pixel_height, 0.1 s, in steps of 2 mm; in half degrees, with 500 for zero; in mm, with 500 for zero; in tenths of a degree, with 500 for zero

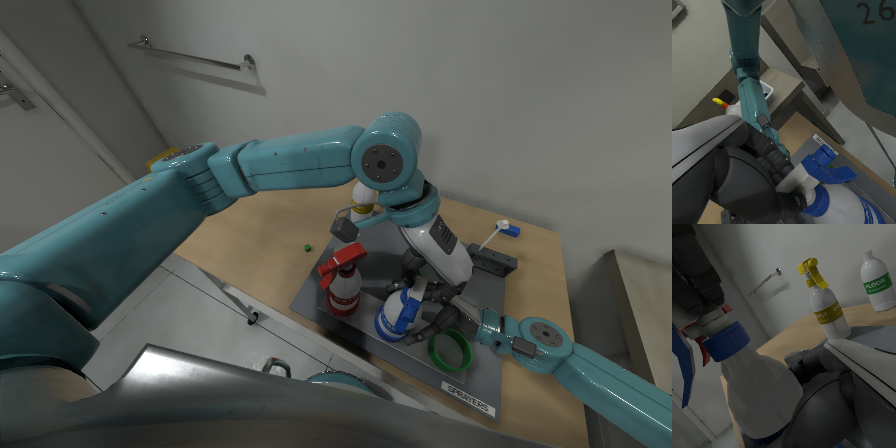R 132 466 141, -93 31 -18, -19 0 98, 86, tips 15 -4 124, 21 97 125, 4 97 126. L 132 336 140, -1 100 -1, -83 -1 55, 13, tips 15 -32 125, 21 -60 125, 4 -59 125. Base. Camera 1397, 0 78 62, 100 0 0

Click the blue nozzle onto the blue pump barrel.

R400312465500500500492t500505500i500495500m500496500 L419286530500501500488t500496499i500503499m500502499
